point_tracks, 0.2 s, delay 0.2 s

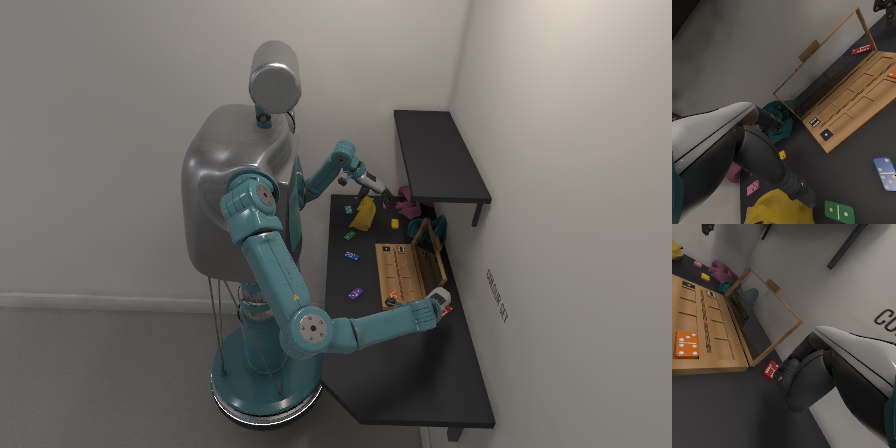R 275 245 1160, 11 55 83, 69 -64 33, 0, tips 21 44 80, 17 46 124, 6 44 75. L 122 -54 1397, -3 79 61, -100 -3 0, 96, tips 15 12 123, 21 -106 124, 4 -106 125. Base. Camera 961, 3 -79 -61
0: (436.8, 292.6, 1.061)
1: (430.6, 312.5, 1.157)
2: (435.0, 307.5, 1.164)
3: (0.021, 0.044, 0.080)
4: (0.017, 0.046, 0.124)
5: (0.006, 0.044, 0.075)
10: (374.1, 176.8, 1.323)
11: (354.0, 206.6, 1.397)
12: (388.2, 207.8, 1.396)
13: (0.015, 0.012, 0.123)
14: (0.021, -0.106, 0.124)
15: (0.004, -0.106, 0.125)
base: (0.000, 0.000, 0.000)

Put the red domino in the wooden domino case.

0: (451.5, 298.6, 1.058)
1: (443.1, 314.0, 1.160)
2: (446.4, 308.1, 1.167)
3: (0.021, 0.045, 0.081)
4: (0.017, 0.047, 0.124)
5: (0.006, 0.043, 0.075)
10: (374.1, 176.8, 1.323)
11: (354.0, 206.6, 1.397)
12: (388.3, 207.8, 1.396)
